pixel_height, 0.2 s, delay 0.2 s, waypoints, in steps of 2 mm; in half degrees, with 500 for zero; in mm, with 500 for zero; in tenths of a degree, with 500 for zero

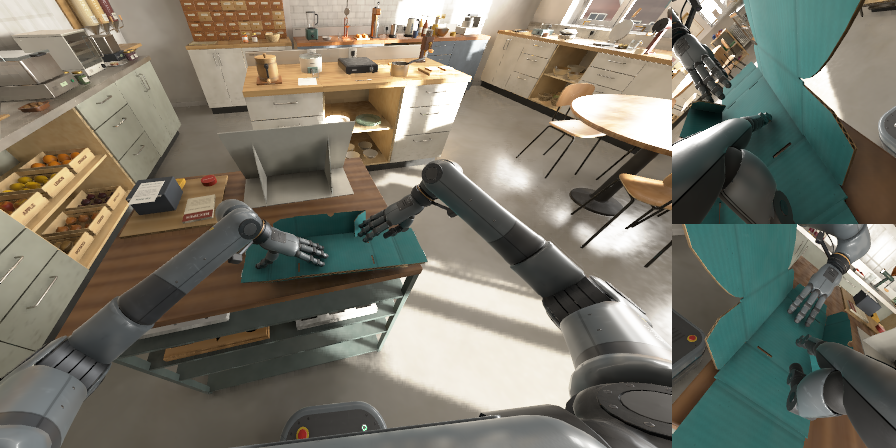R 181 518 442, 8 100 0, -99 7 -9, 50, tips 28 82 93, 33 143 97, 6 153 101, -22 146 95. L -141 559 367, -8 100 2, -99 -8 -12, 96, tips 18 34 111, 33 -143 96, 6 -157 97, -22 -147 94. Base. Camera 1415, 0 72 69, 100 0 0

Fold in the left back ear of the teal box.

R419233447499500500501t500500500i500501499m500501499r500498502 L287269418497500498500t504493505i500502503m500509510r500500500 B500500500
